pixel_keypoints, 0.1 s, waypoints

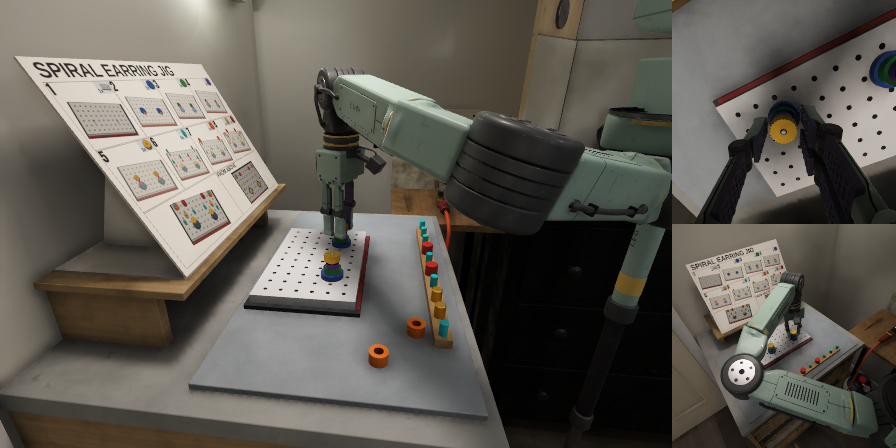R 10 -1 711, 1 92 38, -56 32 -76, 34. Base. Camera 345, -1 -92 -38

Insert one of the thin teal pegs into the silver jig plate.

R504397494512484494497496493 B500500500
